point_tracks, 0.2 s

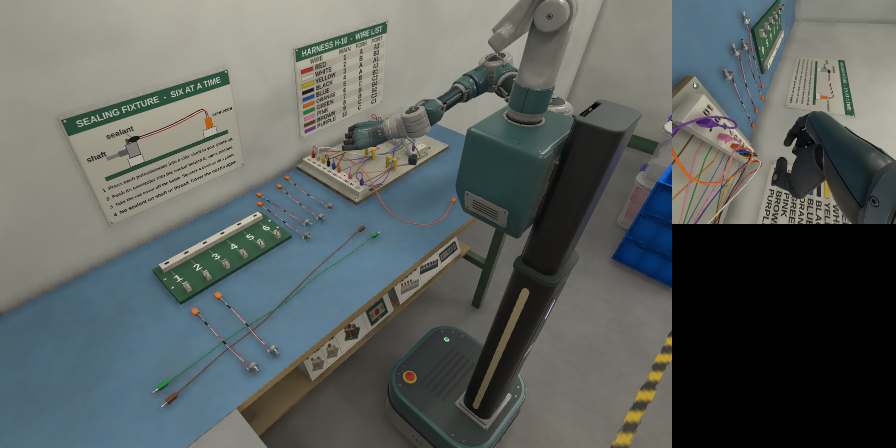R 47 -241 1292, -48 1 87, -84 27 -47, 9, tips 17 30 107, 18 64 108, 6 43 74, -10 40 66, -21 39 60. Base. Camera 1608, -1 -76 -65
0: (371.8, 138.0, 1.187)
1: (353.9, 144.6, 1.299)
2: (346.3, 146.3, 1.286)
3: (0.017, 0.030, 0.107)
4: (0.018, 0.064, 0.108)
5: (0.006, 0.043, 0.074)
6: (-0.010, 0.040, 0.066)
7: (-0.021, 0.039, 0.060)
base: (0.000, 0.000, 0.000)

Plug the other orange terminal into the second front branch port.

0: (375.5, 134.8, 1.170)
1: (364.0, 146.5, 1.288)
2: (355.4, 147.2, 1.279)
5: (0.006, 0.044, 0.075)
